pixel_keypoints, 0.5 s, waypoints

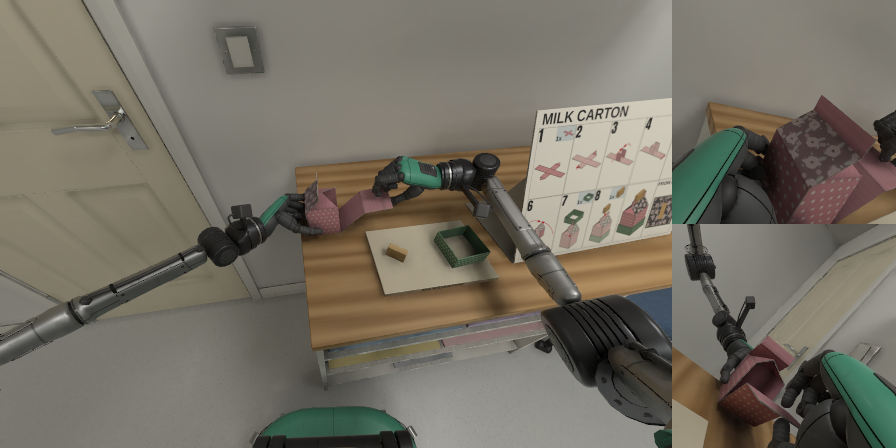R 95 -61 556, -72 41 57, -70 -41 -59, 4, tips 17 32 107, 19 59 108, 6 44 74, -10 40 67, -22 39 59. L -44 -18 577, 91 18 38, 6 84 -54, 45, tips 15 -7 124, 15 -91 126, 7 -43 70, -10 -41 62, -21 -40 56. Base. Head -2 41. Camera 449, 0 -67 -74

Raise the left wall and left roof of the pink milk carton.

R590419503543463499539458506t500503499i500494499m500500500r500500500l501500501 L429471500481503503480473497t500499500i500500500m500500501r500500500l500500500 B500500500 E499500
